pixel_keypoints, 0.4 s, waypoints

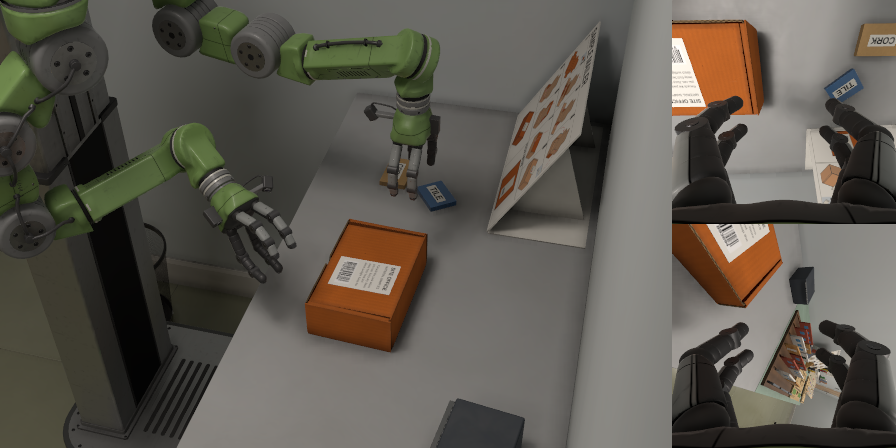R -104 59 1606, 61 76 -21, 28 -45 -85, 78, tips 18 -47 147, 18 47 146, -18 47 147, -18 -47 147. L 143 -94 1772, 5 76 65, 37 -62 70, 92, tips 19 54 147, 18 -54 147, -18 -53 147, -18 53 147. Base. Camera 1253, -4 -76 -65

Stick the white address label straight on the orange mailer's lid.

done
